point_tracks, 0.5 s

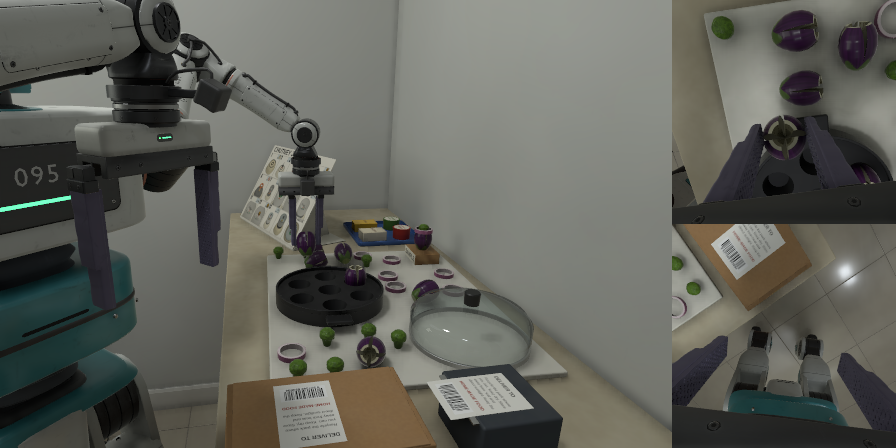R -195 55 502, -2 96 28, -52 23 -82, 128. L -74 38 1101, -2 95 32, 99 -3 16, 48. Base. Camera 455, 2 -96 -28
0: (151.2, 165.6, 0.468)
1: (210.6, 253.3, 0.563)
2: (98.2, 295.9, 0.441)
10: (305.0, 191.0, 1.062)
11: (318.6, 237.8, 1.106)
12: (291.1, 238.8, 1.095)
base: (0.000, 0.000, 0.000)

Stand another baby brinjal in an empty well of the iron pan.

0: (151.5, 165.7, 0.468)
1: (210.9, 253.3, 0.563)
2: (98.7, 296.0, 0.441)
10: (327.7, 213.8, 0.959)
11: (337.3, 250.1, 1.049)
12: (309.8, 251.0, 1.039)
